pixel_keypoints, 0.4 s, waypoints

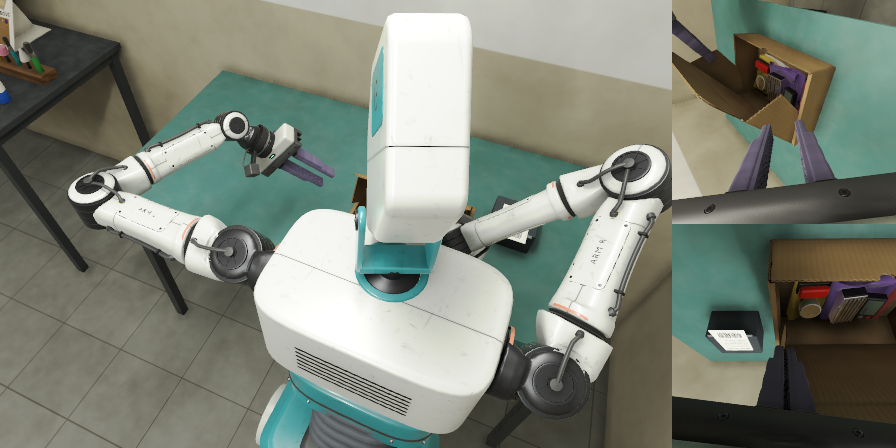R 291 8 1091, 31 -11 95, -86 -46 22, 3. L -30 -116 1138, 75 36 56, -66 47 58, 31. Base. Camera 1018, 1 -63 -77

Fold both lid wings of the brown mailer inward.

R619521504628512503616503504 L445392515483437490495415492 B500500500
